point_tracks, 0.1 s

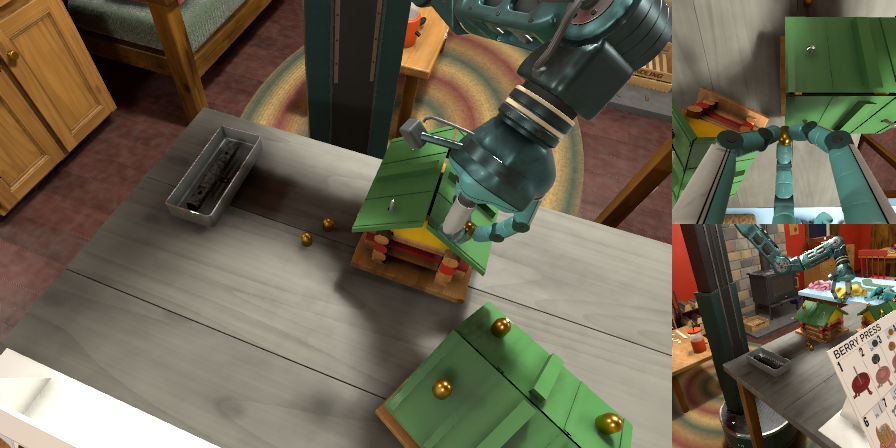R 158 5 503, -3 55 83, 78 -51 37, 10, tips 0 -12 151, 13 8 151, -11 6 151. Base. Camera 590, 2 -57 -82
0: (504.4, 158.6, 0.403)
1: (459.3, 233.7, 0.497)
2: (476.2, 220.8, 0.509)
3: (0.000, -0.012, 0.151)
4: (0.013, 0.008, 0.151)
5: (-0.011, 0.006, 0.151)
base: (0.000, 0.000, 0.000)

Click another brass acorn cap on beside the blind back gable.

0: (508.5, 134.6, 0.418)
1: (454.0, 218.7, 0.506)
2: (492.2, 195.7, 0.527)
3: (0.000, 0.024, 0.122)
4: (-0.029, -0.017, 0.107)
5: (0.031, -0.018, 0.106)
